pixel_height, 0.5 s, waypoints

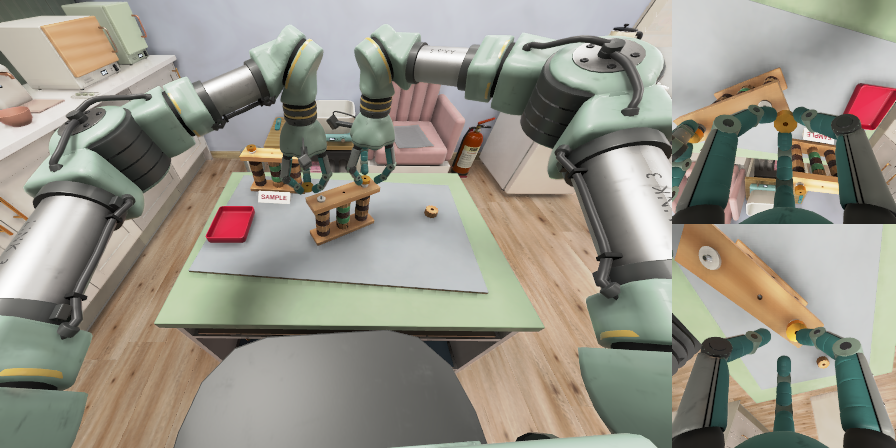R 76 346 488, 0 100 0, 79 0 61, 34, tips 0 -26 147, 22 12 147, -21 12 147. L -64 341 444, 0 100 0, -79 0 -61, 23, tips 0 21 146, 17 -8 146, -17 -9 146. Base. Camera 534, 0 73 69, 100 0 0

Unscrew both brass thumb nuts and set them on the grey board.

R365173186501548500506t500499500i502501500m498501500 L272202176500545500485t499494498i495504497m506504498 B500500500
